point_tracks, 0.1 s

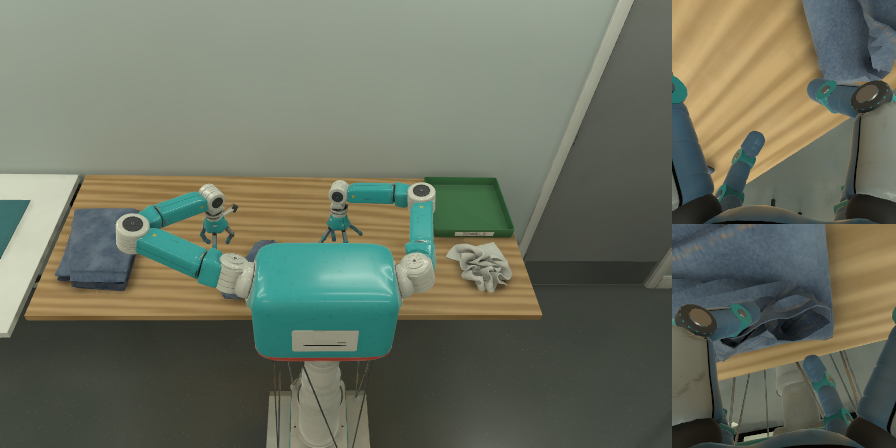R 9 71 2059, -1 85 52, 49 46 -74, 50, tips 0 -32 123, 96 0 108, 0 32 123, -92 0 112. L -420 61 1972, -5 70 71, 100 1 6, 50, tips 0 31 123, 95 0 109, 0 -32 123, -93 0 112. Base. Camera 1643, 4 -70 -71
0: (337.8, 214.3, 1.996)
1: (332.8, 237.7, 2.085)
2: (342.2, 246.7, 2.033)
3: (0.000, -0.032, 0.123)
4: (0.096, 0.000, 0.108)
5: (0.000, 0.032, 0.123)
6: (-0.092, 0.000, 0.112)
10: (213.5, 216.3, 1.887)
11: (226.9, 240.4, 1.974)
12: (207.1, 240.1, 1.970)
13: (0.000, 0.031, 0.123)
14: (0.095, 0.000, 0.109)
15: (0.000, -0.032, 0.123)
16: (-0.093, 0.000, 0.112)
base: (0.000, 0.000, 0.000)

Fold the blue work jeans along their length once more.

0: (327.6, 216.5, 1.999)
1: (324.4, 240.1, 2.087)
2: (331.0, 249.4, 2.030)
3: (0.000, -0.031, 0.124)
5: (0.000, 0.031, 0.123)
6: (-0.096, 0.000, 0.108)
10: (213.5, 216.3, 1.887)
11: (226.9, 240.4, 1.974)
12: (207.2, 240.1, 1.970)
14: (0.097, 0.000, 0.109)
16: (-0.096, 0.000, 0.108)
